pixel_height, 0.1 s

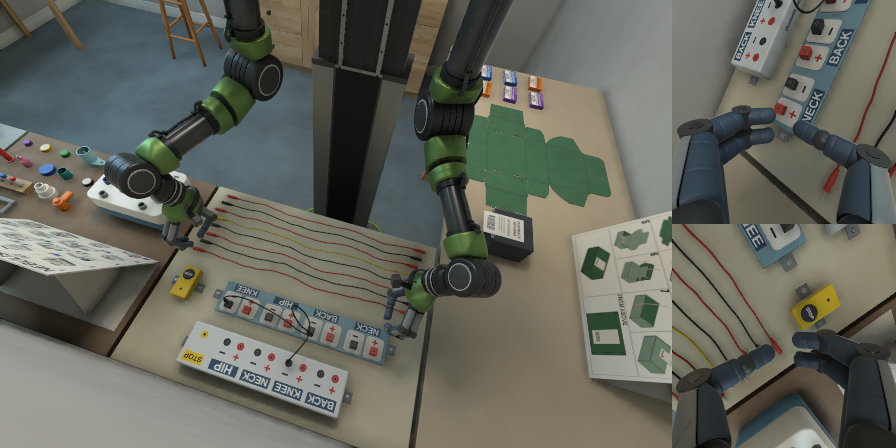R -316 711 373, 0 95 -30, -68 -22 -70, 17, tips 0 -18 129, 12 16 131, -12 17 131. L 161 719 174, -52 72 -45, -9 48 87, 17, tips 0 17 129, 12 -17 131, -12 -16 131. Base. Camera 810, 5 85 52, 100 -6 0

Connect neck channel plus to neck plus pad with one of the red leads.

R194241088506483506499t500499500i500500500m500500500 L392321076511506480500t500500500i500500500m500500500 B500500500
